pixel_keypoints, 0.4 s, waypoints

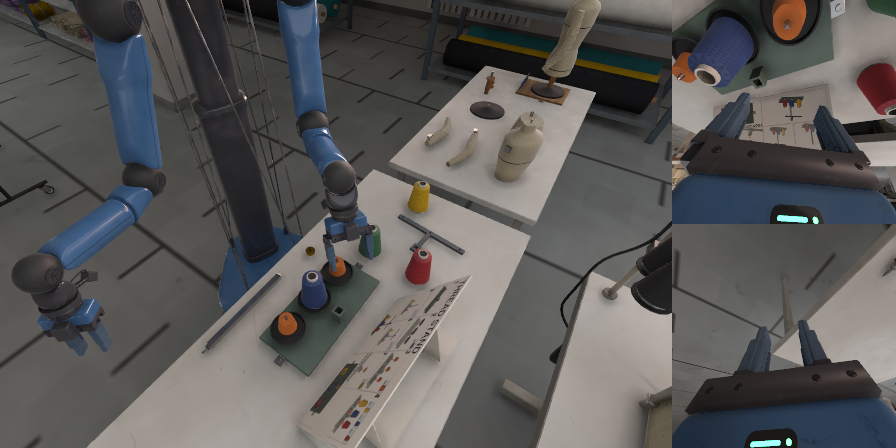R -546 274 776, 5 81 58, 98 -14 11, 40. L 39 90 885, 14 89 44, 93 -27 24, 90. Base. Camera 884, -1 -68 -74

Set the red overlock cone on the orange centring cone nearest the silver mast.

R232626500 L562475542582527539546544540 B500500500
